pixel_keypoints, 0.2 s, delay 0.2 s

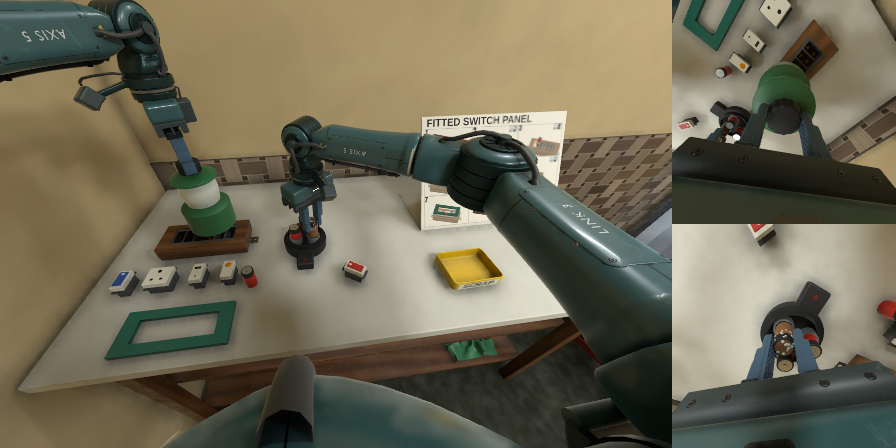R -58 -2 559, 1 75 66, -69 48 -54, 25. L -300 -122 466, 0 75 66, -58 -53 61, 41. Base. Head -9 41. Camera 1251, 0 -75 -66

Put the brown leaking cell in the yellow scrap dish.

R488398409497469420484479426 L321309498349402493353415504 B500500500 E501500
